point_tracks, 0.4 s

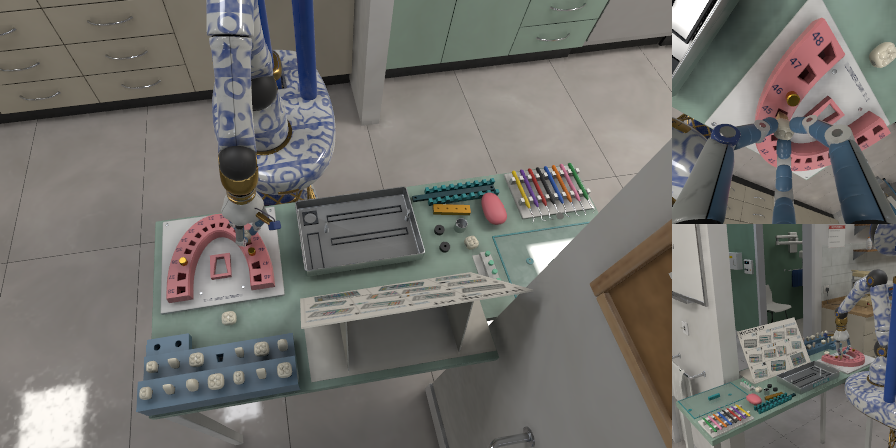R -214 21 1071, -11 56 82, -90 30 -32, 17, tips 0 -16 146, 14 8 146, -15 8 146. Base. Camera 1030, 0 -50 -87
0: (241.3, 201.6, 0.972)
1: (251.9, 229.7, 1.077)
2: (236.9, 234.4, 1.065)
3: (0.000, -0.016, 0.146)
4: (0.014, 0.008, 0.146)
5: (-0.015, 0.008, 0.146)
base: (0.000, 0.000, 0.000)

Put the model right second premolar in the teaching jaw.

0: (242.3, 204.3, 0.982)
1: (249.7, 232.9, 1.084)
2: (240.7, 235.7, 1.077)
3: (0.000, -0.007, 0.142)
4: (0.001, 0.002, 0.140)
5: (-0.002, 0.003, 0.140)
